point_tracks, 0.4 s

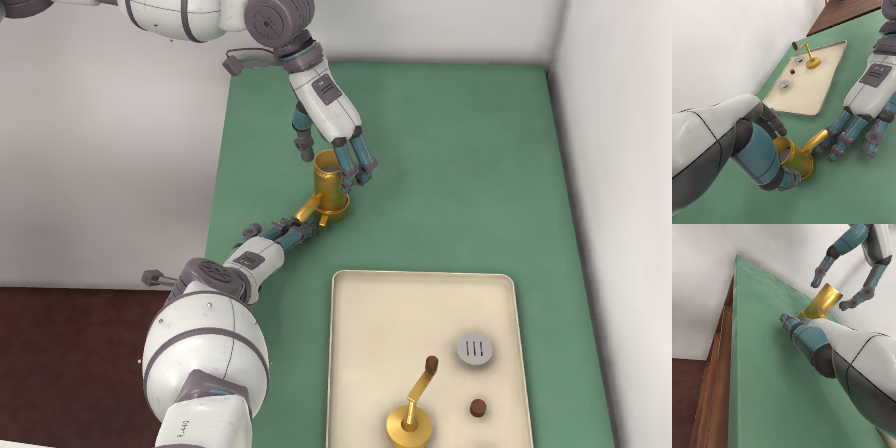R -115 109 1430, 9 49 87, 51 -77 38, 35, tips 73 128 92, 37 177 120, 5 189 126. L -11 -91 1407, 0 64 77, -72 -53 44, 68, tips 23 -13 153, 30 -102 154, 6 -102 154. Base. Camera 1937, 1 -63 -77
0: (249.4, 256.6, 1.326)
1: (253.2, 305.1, 1.419)
2: (272.0, 277.5, 1.440)
3: (0.073, 0.128, 0.092)
4: (0.037, 0.177, 0.120)
5: (0.005, 0.189, 0.126)
10: (327.1, 108.9, 1.314)
11: (307.9, 151.0, 1.426)
12: (348.4, 179.4, 1.387)
13: (0.023, -0.013, 0.153)
14: (0.030, -0.102, 0.154)
15: (0.006, -0.102, 0.154)
base: (0.000, 0.000, 0.000)

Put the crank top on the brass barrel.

0: (251.7, 257.5, 1.329)
1: (253.8, 306.4, 1.421)
2: (272.4, 280.7, 1.442)
5: (0.001, 0.185, 0.131)
10: (328.9, 83.8, 1.237)
11: (310.6, 130.6, 1.351)
12: (357.7, 160.8, 1.305)
13: (0.022, -0.009, 0.153)
14: (0.030, -0.107, 0.155)
15: (0.006, -0.106, 0.154)
